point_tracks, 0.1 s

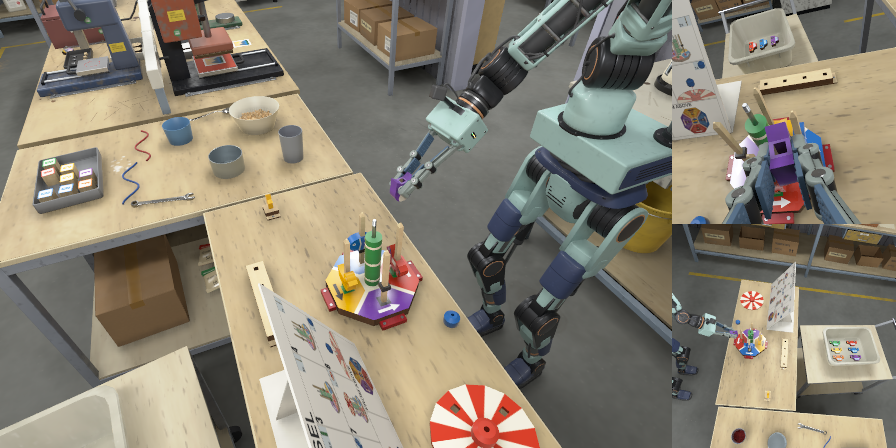R 137 -81 844, -64 75 17, -50 -58 65, 18. Base. Camera 743, -3 -73 -68
0: (444.0, 136.4, 0.823)
1: (408.7, 187.9, 0.832)
2: (397.4, 178.2, 0.856)
base: (0.000, 0.000, 0.000)

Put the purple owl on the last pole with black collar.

0: (446.7, 146.2, 0.773)
1: (405.3, 197.9, 0.789)
2: (397.4, 189.9, 0.807)
